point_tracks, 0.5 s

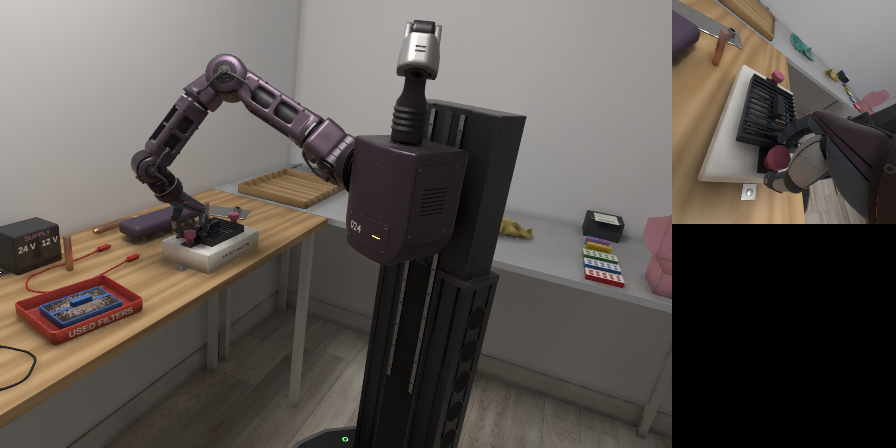R -361 21 1171, -10 94 34, 78 -14 61, 41, tips 13 13 104, 20 66 105, 5 66 105, -8 34 55, -18 33 50. Base. Camera 543, 11 -93 -34
0: (188.4, 184.6, 1.131)
1: (176.5, 233.3, 1.152)
2: (200.3, 229.7, 1.190)
3: (0.013, 0.013, 0.104)
4: (0.020, 0.066, 0.105)
5: (0.005, 0.066, 0.105)
6: (-0.008, 0.034, 0.055)
7: (-0.018, 0.033, 0.050)
base: (0.000, 0.000, 0.000)

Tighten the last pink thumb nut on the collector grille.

0: (188.6, 184.2, 1.131)
1: (188.0, 235.7, 1.144)
2: (189.2, 226.7, 1.199)
6: (-0.009, 0.034, 0.055)
7: (-0.017, 0.033, 0.050)
